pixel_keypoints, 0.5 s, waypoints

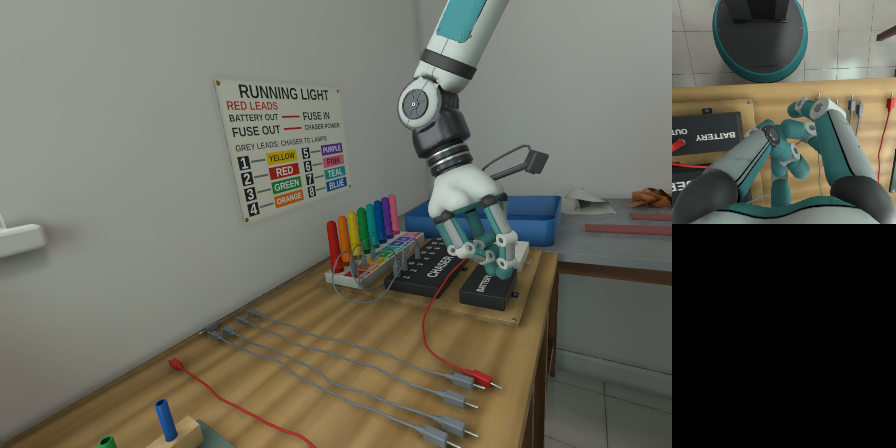R 219 63 449, 33 94 -8, -93 34 10, 20, tips 0 29 98, 19 -6 146, 11 -8 118, 0 -11 116, -20 -6 147. Base. Camera 319, -13 -96 -24

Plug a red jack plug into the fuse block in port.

R600544413670663329639677394t500499501i500500500m495499499r509499489l500500500 B500500500
